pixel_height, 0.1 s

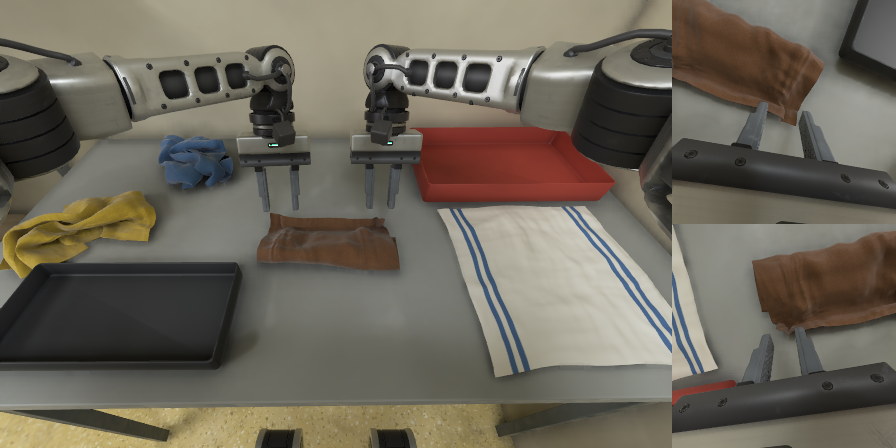R 80 360 372, 0 93 -38, -100 0 0, 28. L -99 360 366, 0 93 -37, -99 -5 -13, 40. Base. Head 0 49. Camera 417, 0 75 66, 100 0 0

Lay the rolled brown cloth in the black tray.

R386197066505500500500 L281200065505490504506 B500500500 E500501
